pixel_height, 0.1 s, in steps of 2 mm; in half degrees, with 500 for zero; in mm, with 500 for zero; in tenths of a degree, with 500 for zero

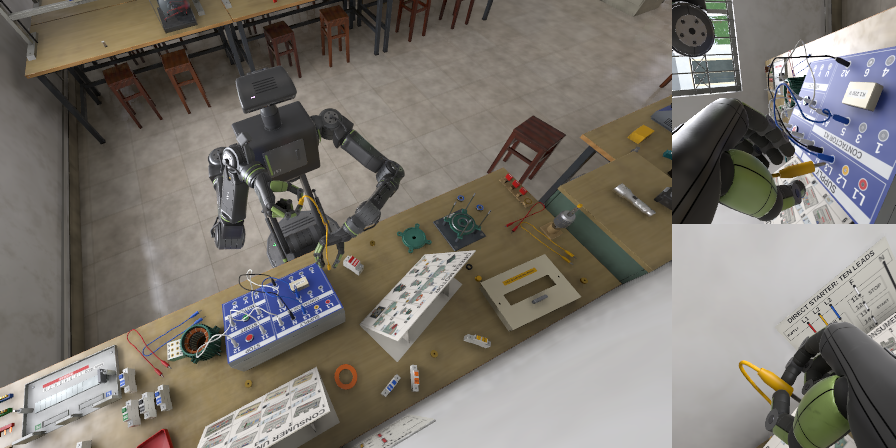R -102 615 419, 96 24 -15, -15 0 -99, 0, tips 20 36 106, 19 56 107, 6 45 63, -10 43 56, -22 42 50. L -65 962 415, -15 67 -72, 98 3 -18, 25, tips 15 -27 125, 21 -67 126, 4 -67 126, -12 -67 122, -28 -69 109. Base. Camera 2018, -4 86 51, 100 4 0

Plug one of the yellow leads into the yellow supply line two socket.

R304205702500500500501t501510495i502491495m500500500r500499500l501500500 L328263528503500500499t500500500i500500500m500500500r500500500l500500500 B500500500
